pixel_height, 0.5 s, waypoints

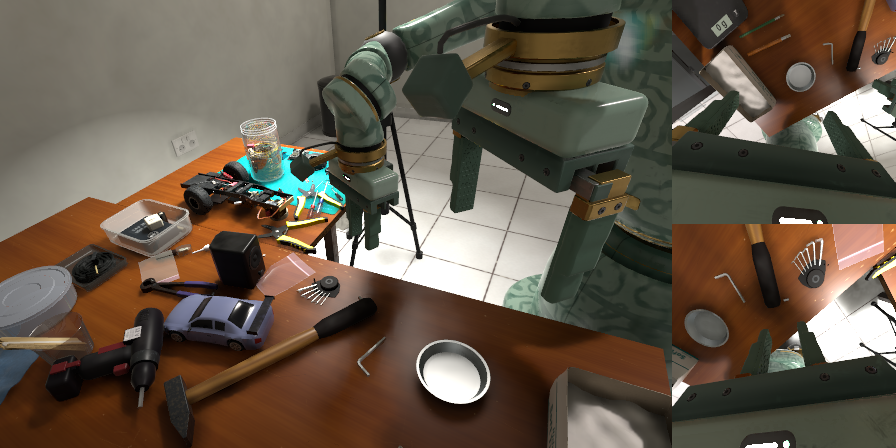R 15 347 462, -1 100 -1, -51 1 86, 35. L 121 188 238, 0 100 0, -28 0 96, 110. Camera 495, -5 57 82, 100 8 0

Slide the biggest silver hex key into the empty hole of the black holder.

R361325064497479503487 L503233307500500500500
